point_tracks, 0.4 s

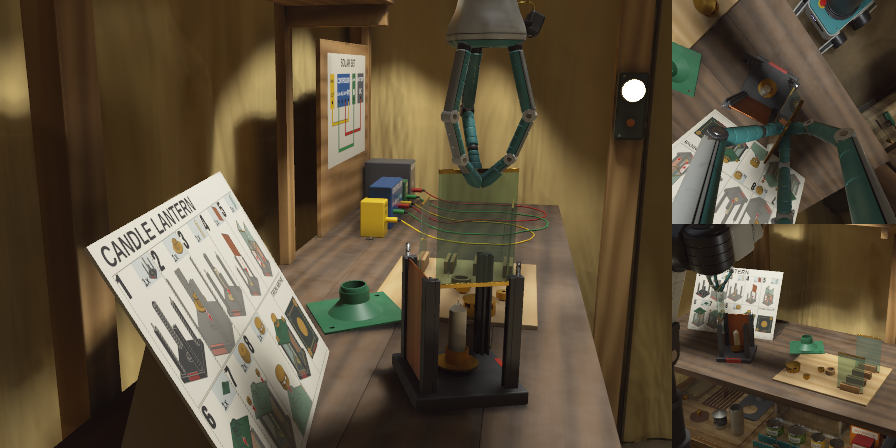R 163 -53 789, 0 98 22, 12 21 -97, 0, tips 0 -7 199, 4 3 198, -4 3 199. Camera 402, 0 -98 -22
0: (483.0, 67.9, 0.763)
1: (475.6, 175.0, 0.799)
2: (481.3, 177.6, 0.779)
3: (0.000, -0.007, 0.199)
4: (0.004, 0.003, 0.198)
5: (-0.004, 0.003, 0.199)

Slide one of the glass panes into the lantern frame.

0: (480.1, 123.6, 0.776)
1: (468.6, 223.7, 0.826)
2: (482.2, 233.2, 0.779)
3: (-0.002, 0.015, 0.190)
4: (-0.016, -0.015, 0.186)
5: (0.018, -0.016, 0.186)
